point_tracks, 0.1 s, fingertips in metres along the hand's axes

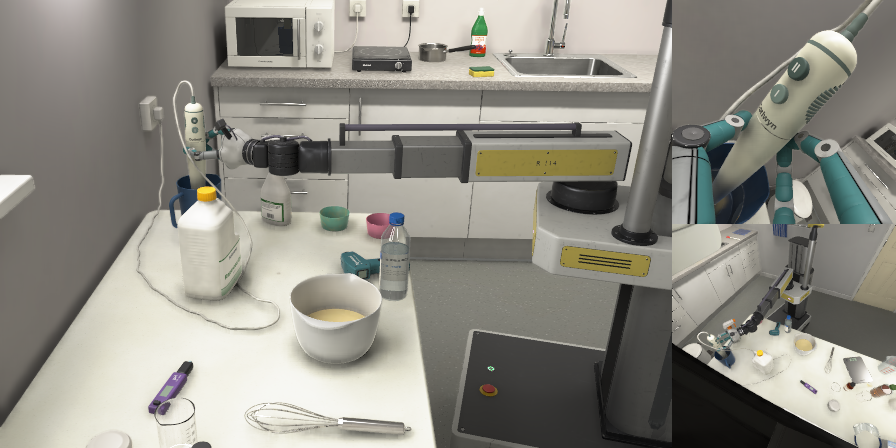R -322 -195 1627, -84 -19 51, 54 -44 72, 30, tips 0 -48 146, 0 8 145, -11 7 141. Camera 746, 1 -91 -42
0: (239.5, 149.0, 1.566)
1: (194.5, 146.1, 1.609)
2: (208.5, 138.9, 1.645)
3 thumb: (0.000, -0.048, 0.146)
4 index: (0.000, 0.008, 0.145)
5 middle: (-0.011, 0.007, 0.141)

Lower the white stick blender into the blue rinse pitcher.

0: (239.5, 149.5, 1.566)
1: (194.8, 146.4, 1.610)
2: (208.2, 139.4, 1.645)
3 thumb: (0.000, -0.042, 0.146)
4 index: (0.022, 0.013, 0.145)
5 middle: (-0.028, 0.016, 0.145)
